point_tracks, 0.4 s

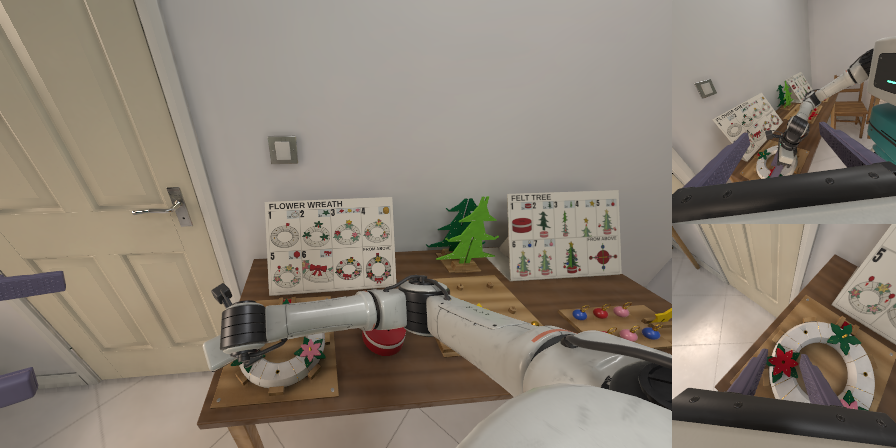R -209 288 552, -29 53 80, 82 -28 49, 59. L -294 98 230, 76 -5 65, 60 42 -68, 128. Base. Head -36 30. Camera 1365, 0 -87 -50
0: (244.6, 339.4, 0.456)
1: (227.5, 355.9, 0.532)
2: (261.8, 337.6, 0.571)
10: (-262.1, 384.3, 0.153)
11: (7.1, 393.0, 0.180)
12: (49.2, 279.6, 0.280)
base: (0.000, 0.000, 0.000)
head: (-0.627, 0.525)

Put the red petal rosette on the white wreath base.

0: (245.2, 343.0, 0.462)
1: (228.9, 358.4, 0.539)
2: (261.5, 340.8, 0.576)
head: (-0.625, 0.526)
